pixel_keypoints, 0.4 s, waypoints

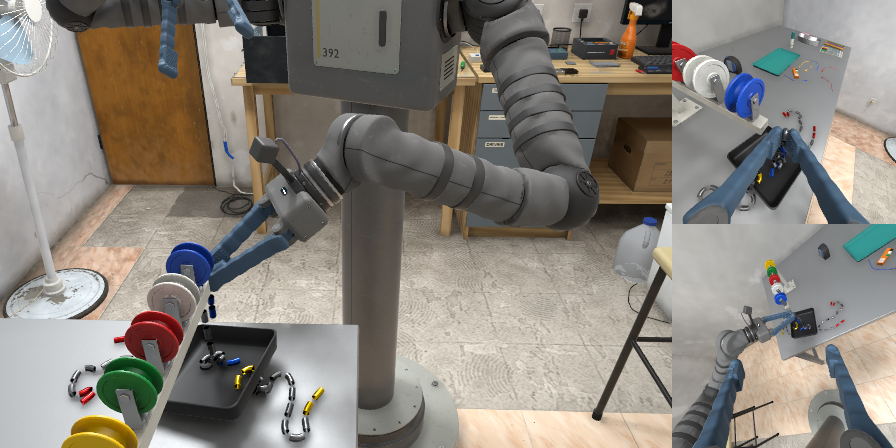R -191 -255 790, 23 94 -26, -88 31 36, 124. L -159 63 688, -78 63 5, -33 -47 82, 7. Camera 1361, -1 -87 -50

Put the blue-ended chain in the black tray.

L445574558375651553378664562
